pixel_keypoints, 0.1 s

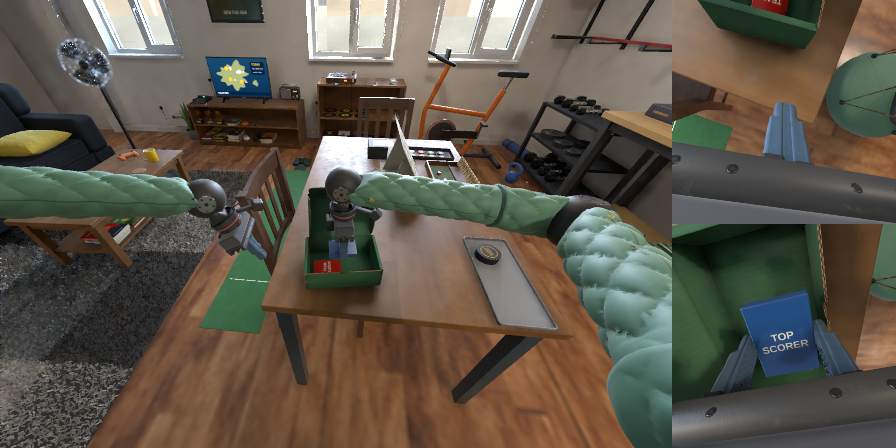R 19 67 718, 0 76 65, 6 65 -76, 57. L -206 84 680, 42 67 61, 6 65 -76, 0. Base. Head 0 40. Camera 642, 0 -76 -65

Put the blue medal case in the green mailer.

R490486526491521518492546529 L395500500424550496425538505
